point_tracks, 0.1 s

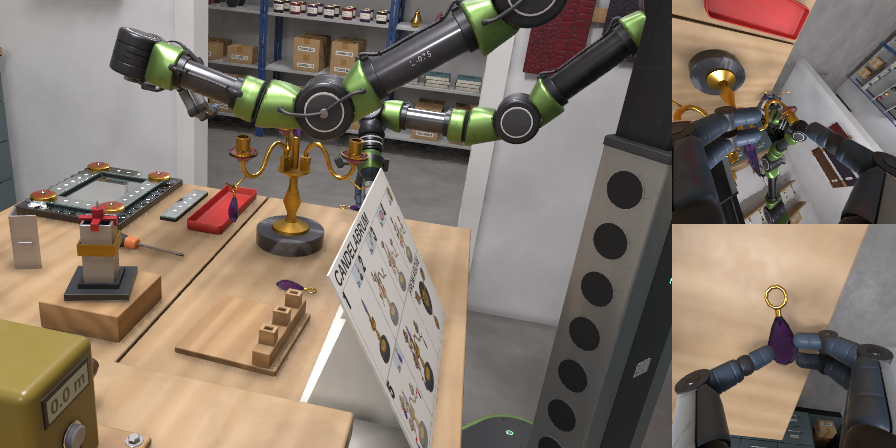R 68 -37 1554, -10 91 39, -9 -40 91, 19, tips 0 -18 129, 12 18 130, -12 19 130. L -254 -254 1309, 46 45 77, -12 -82 55, 44, tips 0 31 129, 12 -30 131, -12 -30 131. Base. Camera 602, 9 -91 -39
0: (368.6, 161.3, 1.507)
1: (363.7, 210.8, 1.536)
2: (361.7, 204.8, 1.572)
3: (0.000, -0.018, 0.129)
4: (0.012, 0.018, 0.130)
5: (-0.012, 0.019, 0.130)
10: (174.2, 63.2, 1.217)
11: (212.0, 89.4, 1.327)
12: (212.4, 111.5, 1.292)
13: (0.000, 0.031, 0.129)
14: (0.012, -0.030, 0.131)
15: (-0.012, -0.030, 0.131)
base: (0.000, 0.000, 0.000)

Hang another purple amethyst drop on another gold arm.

0: (380.4, 152.0, 1.460)
1: (368.4, 201.3, 1.494)
2: (367.5, 197.7, 1.516)
3: (0.000, -0.015, 0.127)
4: (0.012, 0.013, 0.128)
5: (-0.012, 0.014, 0.128)
10: (174.3, 63.2, 1.217)
11: (212.1, 89.3, 1.327)
12: (212.5, 111.5, 1.292)
14: (0.012, -0.029, 0.131)
15: (-0.012, -0.029, 0.131)
